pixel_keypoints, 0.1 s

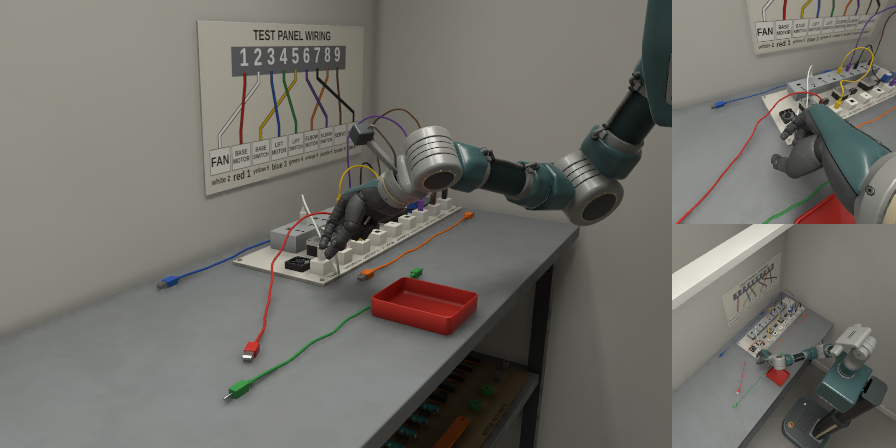R -12 34 1004, -56 82 10, -24 -28 93, 16, tips 15 26 124, 15 69 126, 7 44 74, -10 40 66, -22 39 59. Base. Camera 399, 1 -96 -28

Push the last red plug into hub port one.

R516439478483549469474539463t500500500i500499500m500500500r500500500l500500500 B500500500
